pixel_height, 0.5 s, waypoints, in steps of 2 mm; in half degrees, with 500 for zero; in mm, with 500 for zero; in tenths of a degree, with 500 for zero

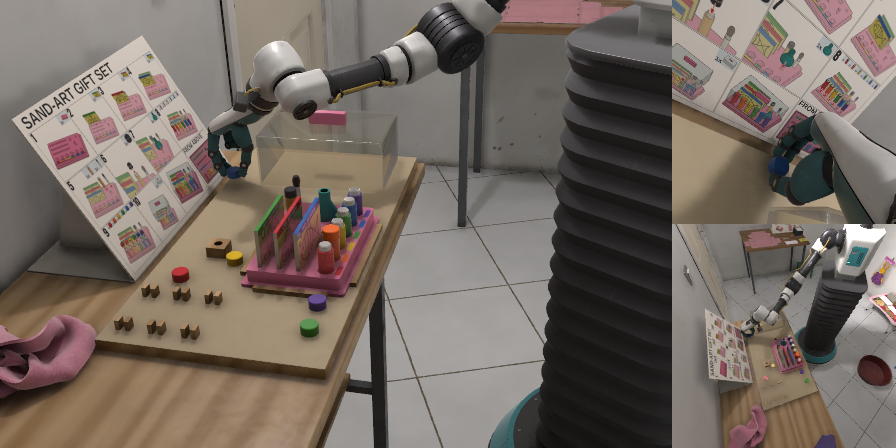R -219 646 1406, 0 100 0, -91 0 42, 19, tips 15 30 124, 24 63 126, 6 65 125, -10 40 62, -21 40 56. Base. Camera 1541, -2 48 88, 100 5 0

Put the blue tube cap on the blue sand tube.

R264144483500478501485t502513496i499493498m500495498r500501495l500501497 B500500500
